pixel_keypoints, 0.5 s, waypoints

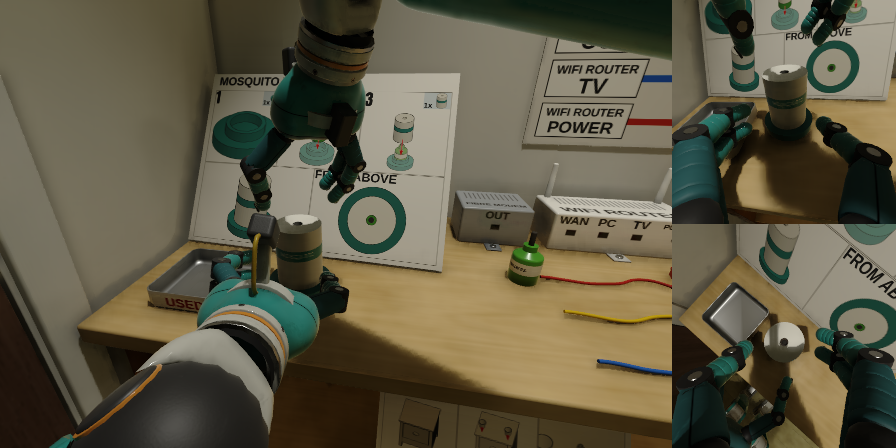R -42 -37 375, -25 63 74, 85 -22 48, 69, tips 0 -44 146, 12 43 147, -12 43 147. L -55 56 358, 4 -16 99, 99 16 -1, 72, tips 0 45 146, 12 -44 147, -12 -44 147. Head 20 24. Camera 258, 0 -91 -41

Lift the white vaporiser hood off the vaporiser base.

R484344544432484540488464524t500507499i500495500m500495500 L438633618497578584419560578t500500500i500500500m500500500
